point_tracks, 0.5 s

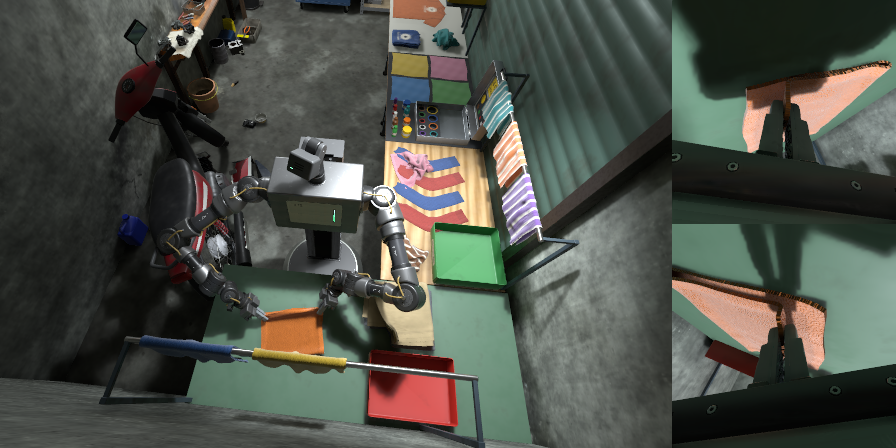R -315 415 1409, 60 65 47, -11 -51 85, 4. L -73 390 1426, -49 77 40, 11 51 -85, 5. Base. Camera 2278, 2 -48 -88
0: (243.9, 302.2, 1.353)
1: (263.7, 318.6, 1.399)
2: (264.1, 314.5, 1.419)
10: (331.7, 291.5, 1.378)
11: (318.9, 311.9, 1.415)
12: (318.5, 307.8, 1.436)
base: (0.000, 0.000, 0.000)

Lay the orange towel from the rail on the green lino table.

0: (244.2, 300.8, 1.361)
1: (263.8, 317.3, 1.406)
2: (264.1, 313.7, 1.425)
10: (331.4, 290.1, 1.387)
11: (318.7, 310.5, 1.424)
12: (318.4, 307.3, 1.441)
